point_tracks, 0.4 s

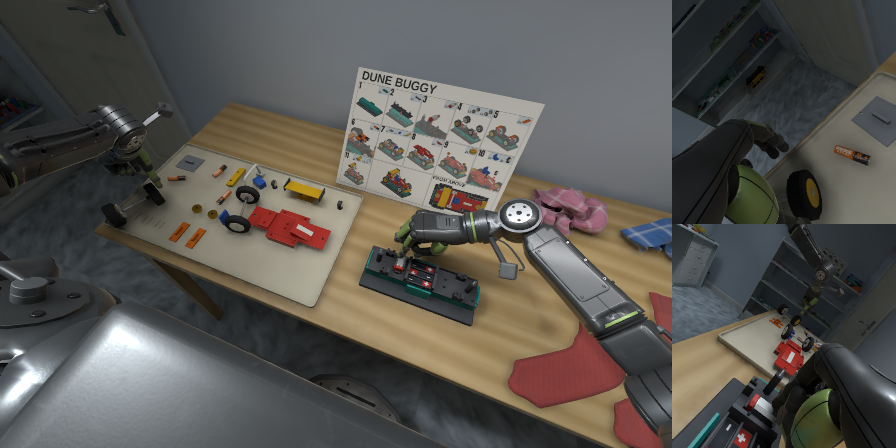R 144 64 625, -44 52 74, -88 -42 -23, 0, tips 21 45 80, 17 48 125, 6 43 75, -10 40 66, -22 39 60. L -481 -121 735, -1 58 81, 85 43 -30, 75, tips 15 -1 124, 24 -92 126, 7 -92 125, -10 -41 66, -21 -39 60. Base. Head 22 55. Camera 625, 0 -58 -82
0: (441.3, 223.7, 0.537)
1: (405.7, 254.4, 0.627)
2: (398.0, 250.7, 0.623)
3: (0.021, 0.045, 0.080)
4: (0.017, 0.048, 0.125)
5: (0.006, 0.043, 0.075)
6: (-0.010, 0.040, 0.066)
7: (-0.022, 0.039, 0.060)
10: (115.8, 135.8, 0.637)
11: (157.1, 182.4, 0.720)
12: (132.2, 168.0, 0.749)
13: (0.015, -0.001, 0.124)
14: (0.024, -0.092, 0.126)
15: (0.007, -0.092, 0.125)
16: (-0.010, -0.041, 0.066)
17: (-0.021, -0.039, 0.060)
base: (0.000, 0.000, 0.000)
head: (0.388, 0.955)

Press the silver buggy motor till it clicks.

0: (441.4, 223.7, 0.537)
1: (405.8, 254.4, 0.627)
2: (398.1, 250.7, 0.623)
4: (0.017, 0.049, 0.125)
5: (0.006, 0.044, 0.075)
10: (112.8, 140.0, 0.634)
11: (150.6, 188.9, 0.713)
12: (134.4, 168.9, 0.752)
15: (0.006, -0.092, 0.125)
